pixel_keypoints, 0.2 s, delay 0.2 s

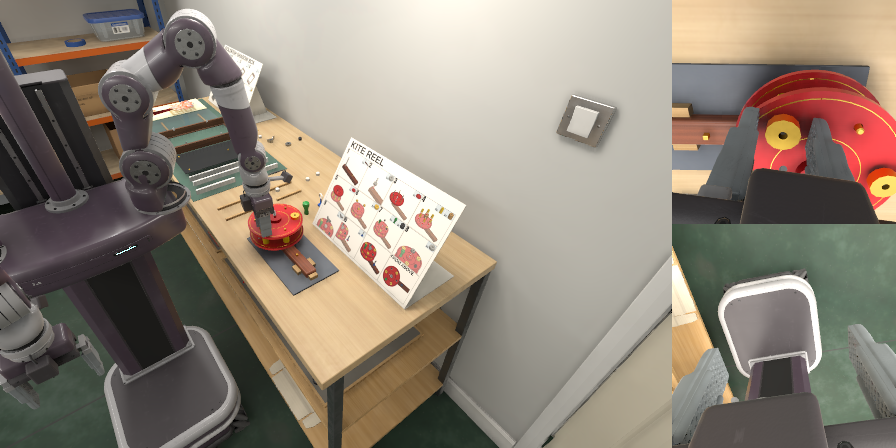R -497 292 673, -1 77 64, -80 37 -46, 94. L -202 8 1020, 0 77 64, -44 -57 69, 38. Base. Camera 755, 0 -77 -64

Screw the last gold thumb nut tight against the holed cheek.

R198680500 L422450500424495497431510503 B500500500
